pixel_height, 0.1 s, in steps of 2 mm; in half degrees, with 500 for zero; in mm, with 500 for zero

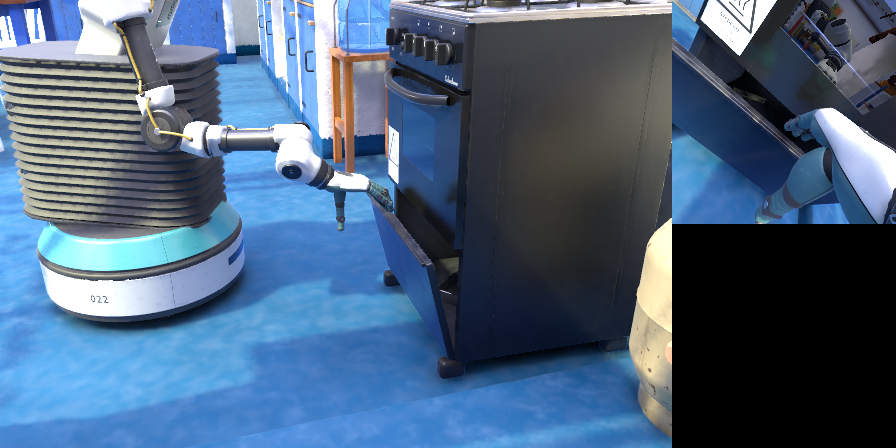R 47 540 1315, 30 95 4, 90 -30 30, 96, tips 15 -12 123, 21 106 124, 4 106 125, -13 107 122, -28 104 102. Camera 866, -1 39 92, 100 3 0

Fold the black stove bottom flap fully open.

R364216162500500500500
